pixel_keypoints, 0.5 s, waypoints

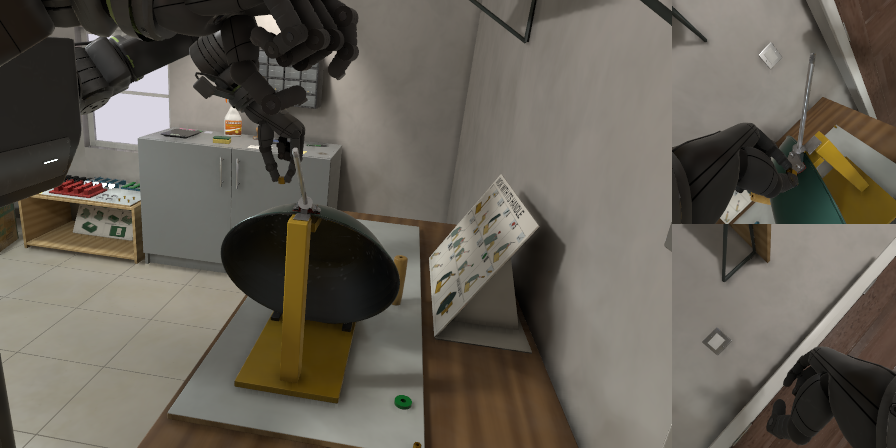R -9 -90 344, 57 80 18, 81 -50 -30, 10, tips 14 23 90, 14 56 92, 5 36 62, -9 34 55, -18 33 50. L -84 -76 767, -3 95 32, -98 -9 18, 0, tips 13 -31 105, 14 -49 106, 6 -37 56, -8 -35 49, -18 -34 45. Base. Camera 538, 8 -94 -33

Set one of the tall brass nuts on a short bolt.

R381105499t500500500i500500500m500500499r500500500l500500499 L462329505456446504468448504t501493498i501506498m500500500r500500501l500500500 B500500500
